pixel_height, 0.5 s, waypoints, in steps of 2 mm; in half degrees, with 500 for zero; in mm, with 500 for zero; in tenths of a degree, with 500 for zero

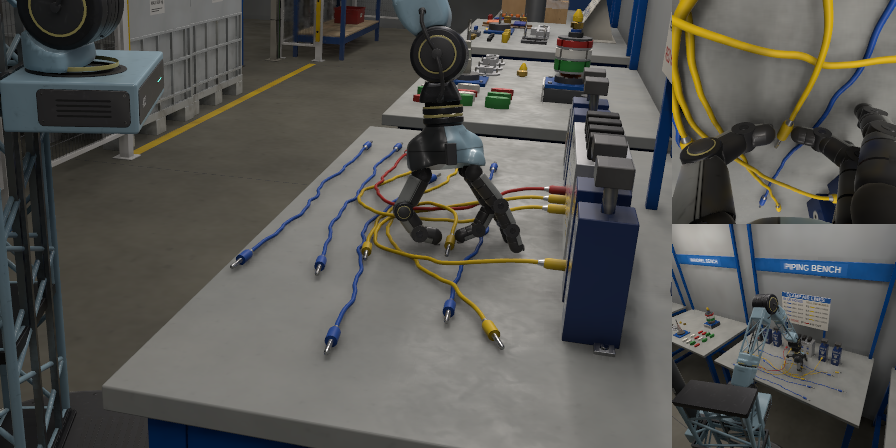R 188 442 1201, 10 98 -18, 99 -10 4, 18, tips 0 -23 158, 30 99 174, 0 19 160, -30 95 177. Base. Camera 1293, 1 33 94, 100 -4 0

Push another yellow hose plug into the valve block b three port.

R448233431500500501501t500500500i500486506m500500500r500500500 B500500500
